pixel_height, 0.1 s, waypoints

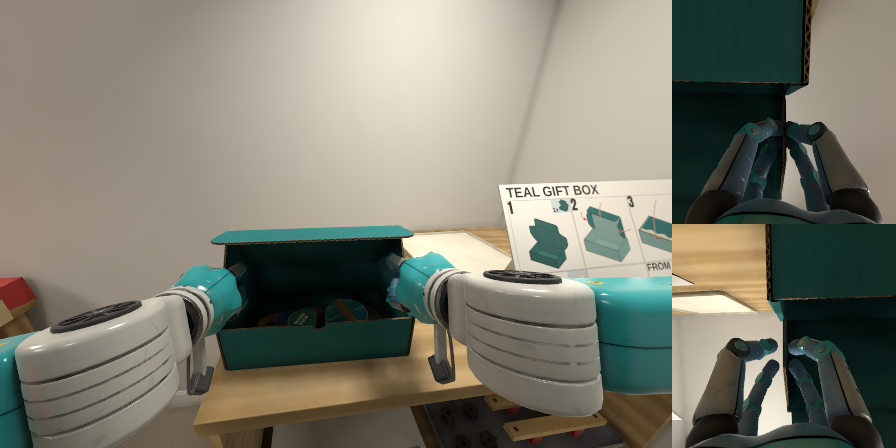R 111 207 310, -7 41 91, -71 -66 24, 22, tips 0 -19 123, 16 0 123, 0 17 123, -17 0 122. L -169 213 305, -10 34 94, -67 68 -31, 2, tips 0 7 123, 7 0 123, 0 -8 122, -7 0 123. Base. Camera 342, 0 35 94, 100 0 0

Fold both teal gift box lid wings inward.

R412278147500500500548t500474500i527500500m500529500r473500501 L230280129499499499498t499483488i477502484m498523483r524502483 B500500500
